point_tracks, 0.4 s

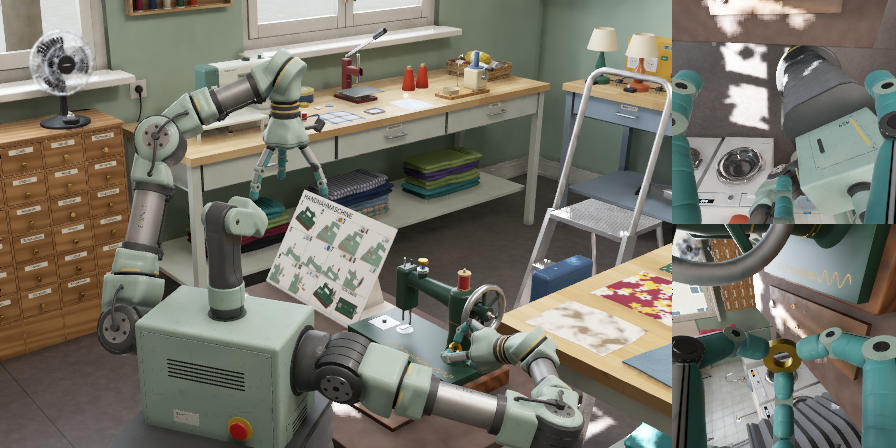R 261 279 1970, -57 12 81, -18 95 -27, 26, tips 0 -22 132, 18 10 132, -18 10 132. L -103 -79 1851, 0 93 36, 94 12 -31, 142, tips 0 82 147, 71 -41 147, -71 -41 147. Base. Camera 1150, 0 -93 -36
0: (491.4, 348.9, 1.873)
1: (454.3, 338.8, 1.977)
2: (451.3, 359.4, 1.964)
3: (0.000, -0.022, 0.132)
4: (0.018, 0.010, 0.132)
5: (-0.018, 0.010, 0.132)
10: (284.4, 128.9, 1.808)
11: (322.0, 189.1, 1.826)
12: (250.0, 180.7, 1.877)
13: (0.000, 0.082, 0.147)
14: (0.071, -0.041, 0.147)
15: (-0.071, -0.041, 0.147)
base: (0.000, 0.000, 0.000)

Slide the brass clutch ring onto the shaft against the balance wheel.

0: (538.0, 348.2, 1.898)
1: (498.2, 323.4, 1.988)
2: (493.1, 336.6, 1.988)
3: (0.000, -0.019, 0.131)
4: (0.015, 0.007, 0.131)
5: (-0.015, 0.007, 0.130)
10: (284.6, 128.7, 1.808)
11: (322.3, 189.0, 1.825)
12: (250.2, 180.6, 1.876)
